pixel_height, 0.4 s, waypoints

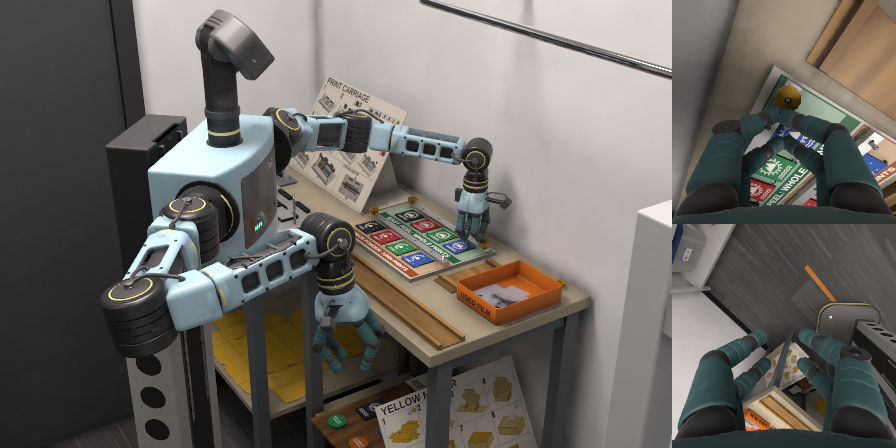R 13 826 1191, 17 98 -4, -96 18 23, 30, tips 19 -23 131, 19 23 131, -19 23 131, -19 -23 131. L 318 992 1937, -1 100 1, -50 0 -87, 0, tips 18 -1 124, 19 -7 128, -19 -5 127, -19 4 127. Base. Camera 1018, -1 44 90, 100 2 0

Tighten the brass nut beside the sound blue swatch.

R353358191500500500501t500500500i500501501m500500500r500499499 L471237026500500500501t501492494i500526480m500525480r500474480 B500500500
